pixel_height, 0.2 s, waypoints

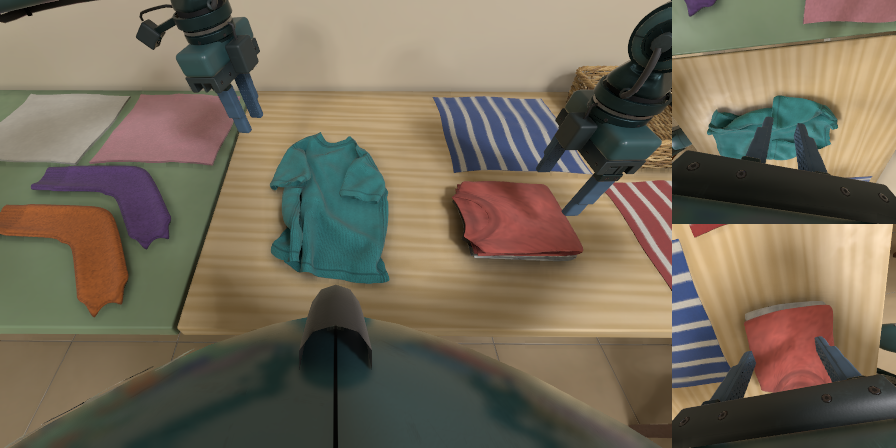R 332 334 335, 0 100 0, 2 0 -100, 79. L -137 287 438, 17 98 0, 32 -5 95, 29. Base. Head 0 52. Camera 428, 0 79 62, 100 0 0

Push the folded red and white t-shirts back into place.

R560186092499502500500 L247117141500501501500 E501500
